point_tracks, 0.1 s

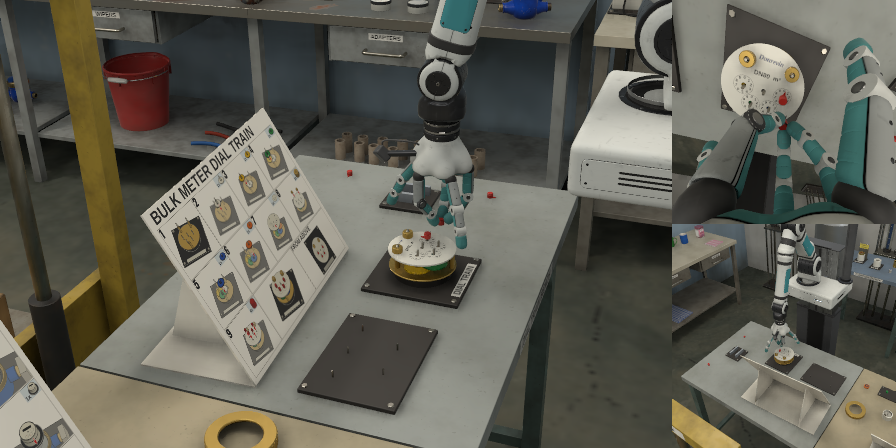R 178 -14 1592, 4 88 48, 84 -28 46, 8, tips 0 -11 147, 96 -31 142, 7 9 147, -8 11 147, -96 -31 142. Base. Camera 852, -4 -88 -47
0: (440.2, 150.6, 1.535)
1: (432.5, 217.1, 1.586)
2: (445.5, 212.5, 1.599)
3: (0.000, -0.011, 0.147)
4: (0.096, -0.031, 0.142)
5: (0.007, 0.009, 0.147)
6: (-0.008, 0.011, 0.147)
7: (-0.096, -0.031, 0.142)
base: (0.000, 0.000, 0.000)

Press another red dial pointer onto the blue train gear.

0: (439.2, 159.6, 1.520)
1: (433.3, 225.8, 1.573)
2: (442.8, 222.5, 1.582)
3: (0.000, -0.005, 0.144)
4: (0.095, -0.031, 0.142)
5: (0.003, 0.005, 0.144)
6: (-0.005, 0.007, 0.144)
7: (-0.095, -0.031, 0.142)
